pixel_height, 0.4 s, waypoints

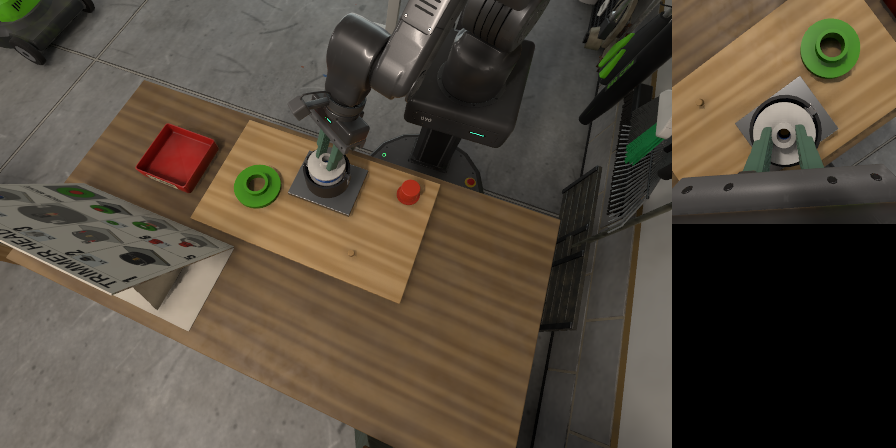R -37 554 345, -26 95 -20, -59 1 81, 27. Camera 676, -3 94 35, 100 3 0

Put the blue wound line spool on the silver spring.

R327161108500500500492
